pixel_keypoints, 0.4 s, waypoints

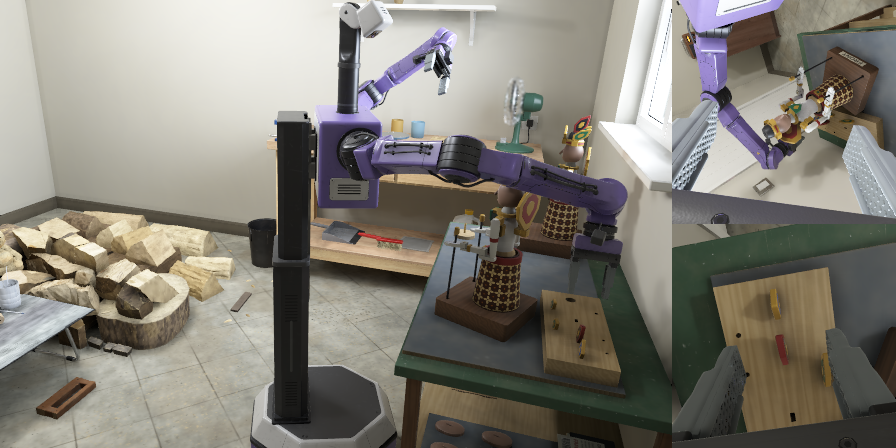R 572 150 1219, -11 98 15, -95 -15 26, 61. L 331 -479 1784, -24 80 -55, 55 58 60, 94. Base. Camera 750, 3 -94 -34

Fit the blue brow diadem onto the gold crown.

R757561508767643502729633503 L603250500 B500500500
